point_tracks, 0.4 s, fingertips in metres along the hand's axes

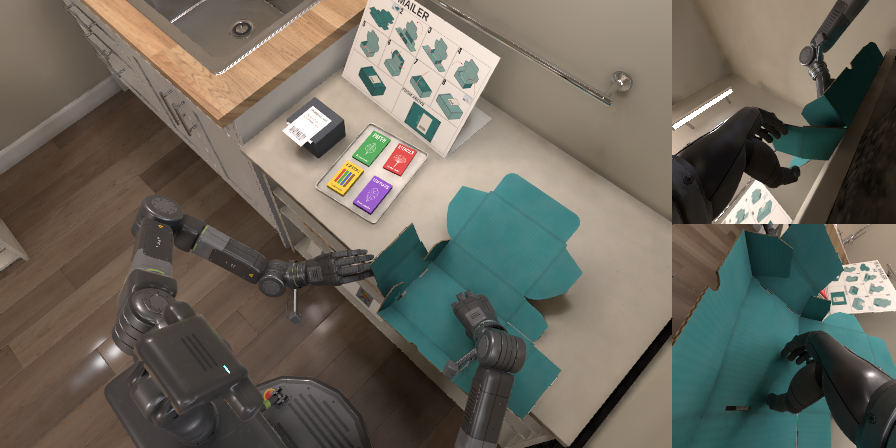R 309 227 1183, 31 34 89, -43 -78 45, 65, tips 15 7 124, 21 87 125, 4 87 126, -13 87 122, -28 89 109. L 70 105 1216, 93 -19 33, -32 4 95, 54, tips 15 -12 124, 21 -81 125, 4 -83 125, -13 -82 122, -27 -85 109. Base. Camera 1979, -9 -45 -89
0: (465.7, 313.1, 1.076)
1: (480.6, 339.1, 1.164)
2: (460.2, 306.8, 1.202)
3 thumb: (0.015, 0.007, 0.124)
4 index: (0.021, 0.087, 0.125)
5 middle: (0.004, 0.087, 0.126)
6 ring: (-0.013, 0.087, 0.122)
7 little: (-0.028, 0.089, 0.109)
10: (316.9, 279.1, 1.177)
11: (359.1, 267.1, 1.251)
12: (371.0, 268.3, 1.181)
13 thumb: (0.015, -0.012, 0.124)
14 index: (0.021, -0.081, 0.125)
15 middle: (0.004, -0.083, 0.125)
16 ring: (-0.013, -0.082, 0.122)
17 little: (-0.027, -0.085, 0.109)
base: (0.000, 0.000, 0.000)

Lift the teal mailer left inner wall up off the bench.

0: (463.9, 313.7, 1.087)
1: (479.7, 341.2, 1.172)
2: (458.8, 308.7, 1.213)
4 index: (0.024, 0.091, 0.126)
10: (329.9, 283.2, 1.130)
11: (370.5, 275.8, 1.213)
12: (386.4, 278.1, 1.144)
14 index: (0.021, -0.082, 0.125)
15 middle: (0.004, -0.082, 0.125)
17 little: (-0.027, -0.084, 0.109)
